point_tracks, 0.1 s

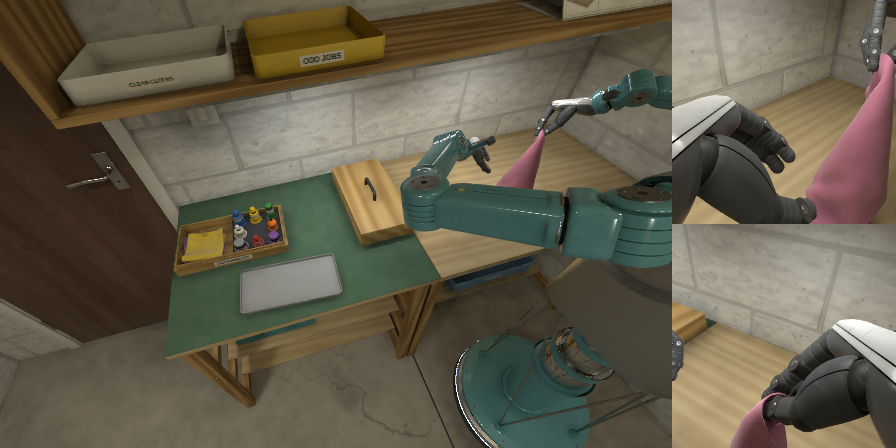R 626 -277 929, -47 72 51, -36 -68 64, 0, tips 15 41 125, 22 50 126, 4 47 125. L 466 -186 942, 71 54 45, -17 75 -64, 38, tips 15 -20 125, 21 -73 125, 4 -73 126. Base. Camera 1609, -6 -66 -75
0: (573.7, 95.8, 0.868)
1: (542.2, 134.0, 0.923)
2: (537.0, 130.8, 0.935)
3: (0.015, 0.041, 0.125)
4: (0.022, 0.050, 0.126)
5: (0.004, 0.047, 0.125)
10: (464.9, 137.3, 0.888)
11: (486.5, 168.9, 0.923)
12: (483.8, 157.3, 0.960)
13: (0.015, -0.020, 0.125)
14: (0.021, -0.073, 0.125)
15: (0.004, -0.073, 0.126)
base: (0.000, 0.000, 0.000)

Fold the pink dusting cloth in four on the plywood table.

0: (578.7, 89.9, 0.849)
1: (546.4, 129.5, 0.906)
2: (541.2, 126.3, 0.919)
3: (0.018, 0.067, 0.114)
4: (0.019, 0.033, 0.118)
5: (0.005, 0.041, 0.122)
10: (460.4, 146.2, 0.902)
11: (486.5, 173.7, 0.931)
12: (483.0, 161.8, 0.968)
